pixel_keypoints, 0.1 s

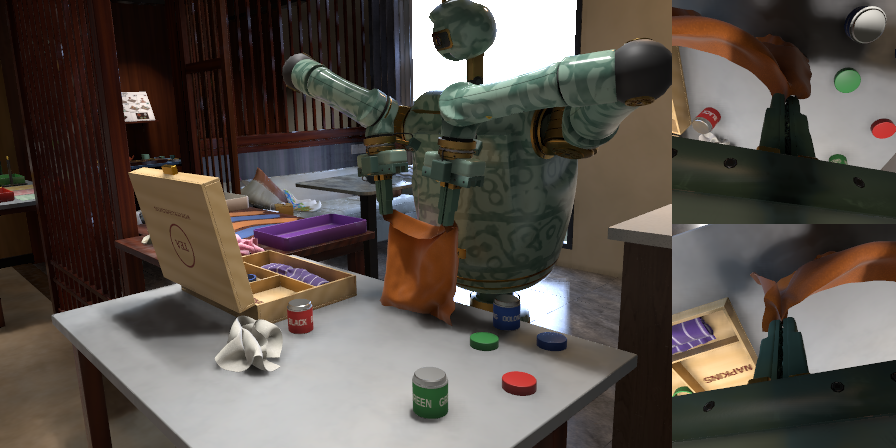R 107 -33 1204, 9 99 7, 61 0 -79, 2. L 210 -10 1071, -8 96 28, 62 27 -73, 2. Base. Camera 437, -5 -98 -21

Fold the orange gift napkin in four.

R543375494542460495551459490 L615379493612476489600470493 B500500500
